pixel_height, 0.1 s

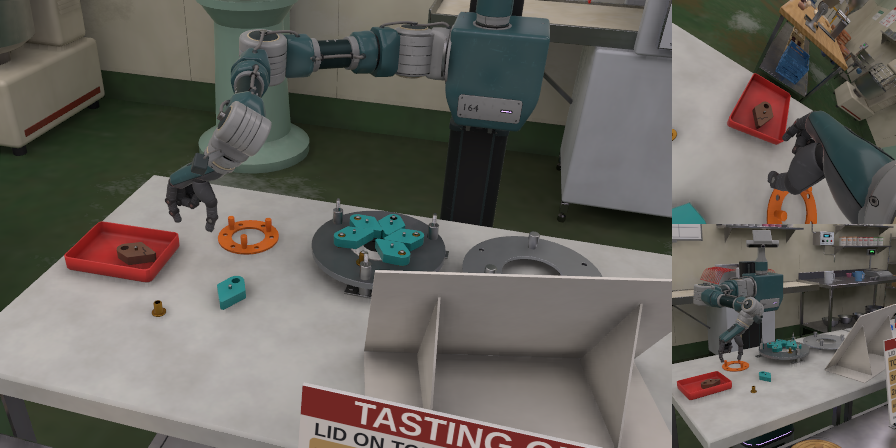R -248 635 1035, -2 100 -2, -91 -1 41, 35, tips 15 13 124, 15 81 126, 6 43 74, -10 40 66, -21 40 59. Base. Camera 718, 1 52 85, 100 -2 0

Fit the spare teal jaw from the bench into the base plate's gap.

R213222077501538500501t500500500i500500500m500500500r500500500l500500501 B500500500
